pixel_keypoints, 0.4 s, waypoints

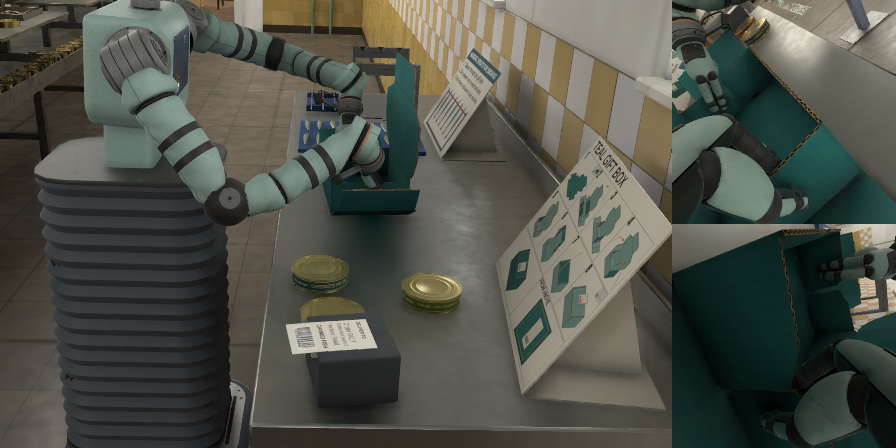R 101 -57 1628, 44 80 40, -12 -39 91, 0, tips 13 33 104, 18 44 105, 4 44 106. L 12 -157 1840, -13 92 37, -12 -38 92, 0, tips 13 -31 105, 17 -41 105, 4 -42 105. Base. Camera 610, 3 -92 -39

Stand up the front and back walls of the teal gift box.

R509407505546465502544460502t503515494i499492497m500495498 L511336502503405502504409502t501488496i500505498m500501500 B500500500
